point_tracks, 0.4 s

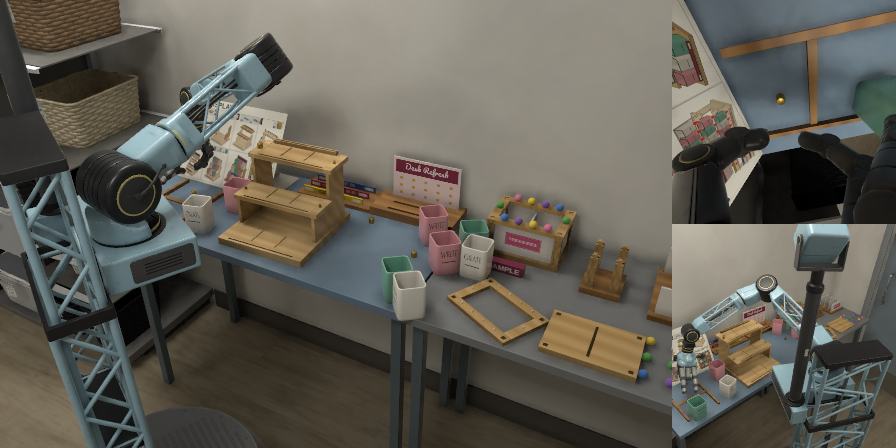R -505 -185 2112, -22 77 59, -70 30 -65, 34, tips 0 -30 158, 30 125 157, 0 28 160, -30 125 157. Base. Camera 1020, -3 -85 -52
0: (191.5, 139.7, 2.041)
1: (195.2, 167.5, 2.130)
2: (181.9, 171.3, 2.094)
3: (0.000, -0.030, 0.158)
4: (0.030, 0.125, 0.157)
5: (0.000, 0.028, 0.160)
6: (-0.030, 0.125, 0.157)
base: (0.000, 0.000, 0.000)

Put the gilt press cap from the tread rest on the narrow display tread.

0: (187.1, 145.3, 2.068)
1: (196.4, 175.2, 2.145)
2: (183.6, 179.9, 2.109)
5: (0.000, 0.027, 0.160)
6: (-0.030, 0.125, 0.156)
